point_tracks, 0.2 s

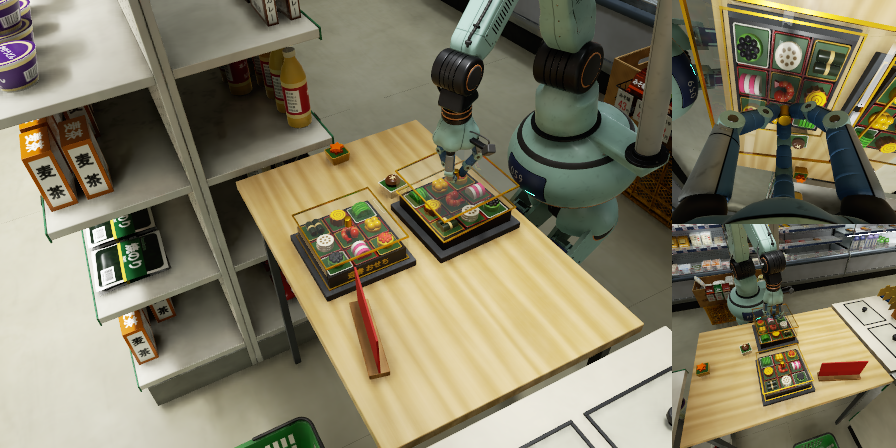R 260 -113 1250, 13 68 72, -99 17 3, 10, tips 0 -13 146, 13 8 146, -10 5 146. Base. Camera 927, -10 -73 -67
0: (455.2, 127.2, 1.164)
1: (461.1, 170.0, 1.250)
2: (447.5, 172.3, 1.250)
3: (0.000, -0.013, 0.146)
4: (0.013, 0.008, 0.146)
5: (-0.010, 0.005, 0.146)
base: (0.000, 0.000, 0.000)

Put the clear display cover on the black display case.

0: (455.1, 128.6, 1.167)
1: (458.7, 171.6, 1.253)
2: (449.6, 173.2, 1.253)
3: (0.000, 0.000, 0.139)
4: (-0.002, -0.004, 0.136)
5: (0.003, -0.002, 0.138)
